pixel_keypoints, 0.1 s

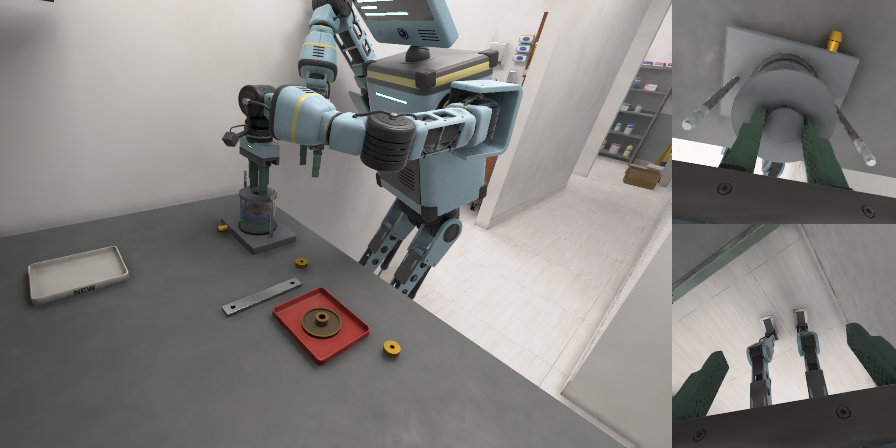R -88 -185 1082, -12 88 46, -40 -46 79, 110. L -196 -93 844, -12 89 45, -66 -41 63, 34. Base. Camera 461, 12 -88 -46

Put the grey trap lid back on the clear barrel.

R475358500 L423374500420442487424447513 B500500500
